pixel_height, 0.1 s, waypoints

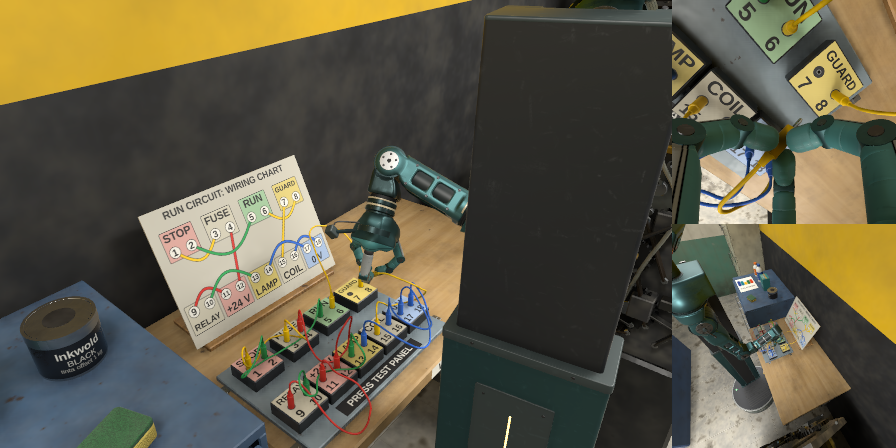R 49 633 914, -9 99 11, 37 -7 93, 10, tips 0 -14 135, 10 6 135, -12 7 136. Base. Camera 757, -2 48 87, 100 4 0

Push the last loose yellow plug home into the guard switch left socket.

R370278113501500500490t500506496i500500500m506493495
